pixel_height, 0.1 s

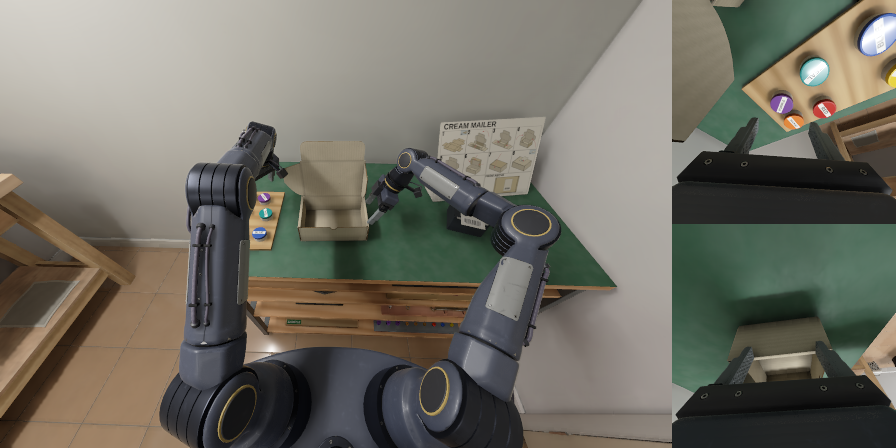R 121 570 546, -44 90 0, -2 -1 -100, 89. L -271 529 645, -28 93 23, -65 0 -76, 72. Base. Camera 655, 0 76 65, 100 0 0

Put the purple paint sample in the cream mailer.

R369212073501500498501 L262184112500497500500 B500500500
